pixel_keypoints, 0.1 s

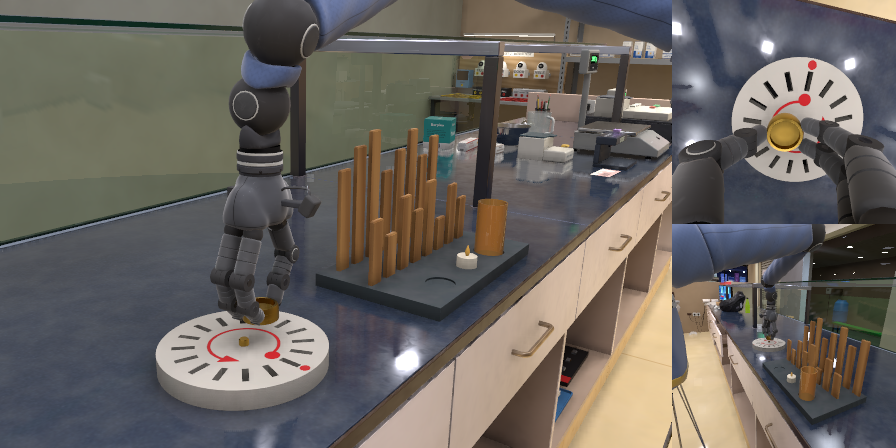R -103 104 839, -3 97 26, -48 21 -85, 40, tips 0 -32 176, 15 30 178, -15 30 178. Base. Camera 423, 2 -96 -28

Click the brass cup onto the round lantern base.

R412500489422619482402635497t500513496i500490497m500490497 B500500500
